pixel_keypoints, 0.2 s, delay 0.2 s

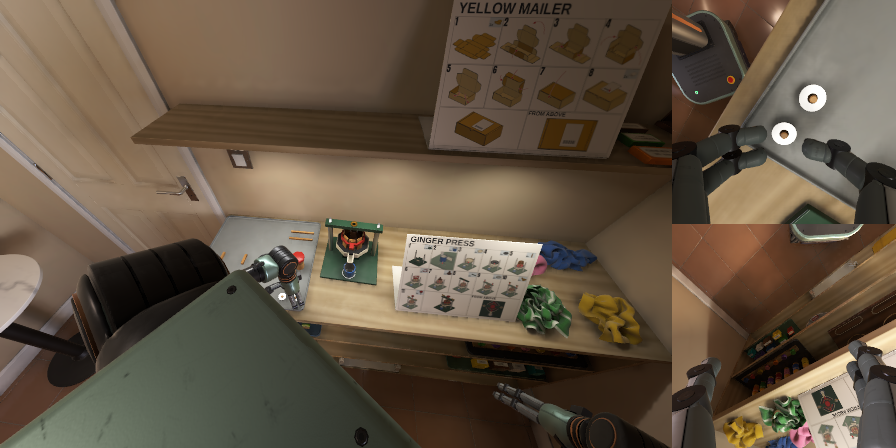R 447 434 509, 17 51 85, -75 -49 44, 126, tips 0 -75 146, 12 74 147, -12 74 147. L -156 267 849, 1 67 74, -45 -66 60, 31, tips 0 25 130, 12 -23 130, -12 -23 131. Base. Head 41 48. Camera 1705, 0 -67 -74

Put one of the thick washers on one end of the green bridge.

R736810500737834500663749500 L452583507455596510460617502t500500500i500500500m500500500 B500500500 E499500
